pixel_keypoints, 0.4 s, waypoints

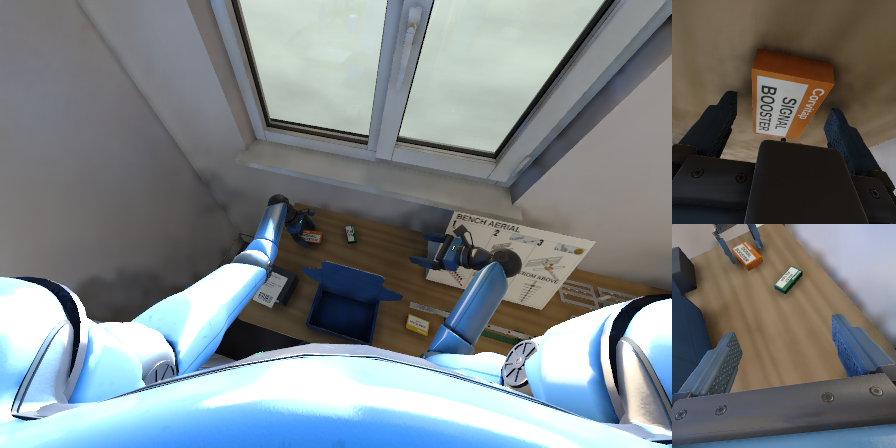R 280 79 739, -65 -9 75, 60 -67 44, 94. L -118 51 984, 42 55 72, 14 -83 55, 94. Base. Camera 873, 0 -55 -83

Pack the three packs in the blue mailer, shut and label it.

R622545500 L457493499474506489471527511 B500500500
